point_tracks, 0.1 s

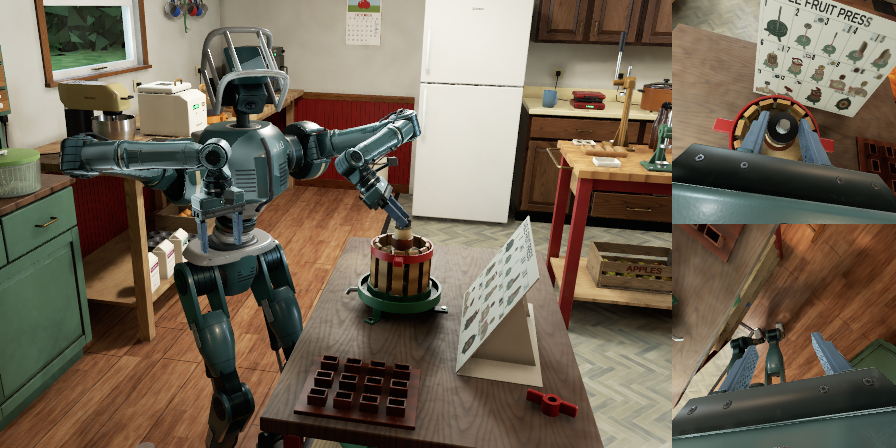R -263 44 1408, 0 94 34, -77 21 -60, 75. L 180 -14 1641, 70 71 11, -20 33 -92, 41. Base. Camera 799, 2 -94 -34
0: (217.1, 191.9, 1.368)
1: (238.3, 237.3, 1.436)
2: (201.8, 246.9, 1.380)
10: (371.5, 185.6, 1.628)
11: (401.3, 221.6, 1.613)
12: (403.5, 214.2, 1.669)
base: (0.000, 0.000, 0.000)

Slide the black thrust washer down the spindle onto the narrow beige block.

0: (217.2, 191.9, 1.368)
1: (238.4, 237.3, 1.437)
2: (201.8, 246.9, 1.380)
10: (371.4, 188.5, 1.631)
11: (401.3, 223.8, 1.620)
12: (403.2, 217.5, 1.667)
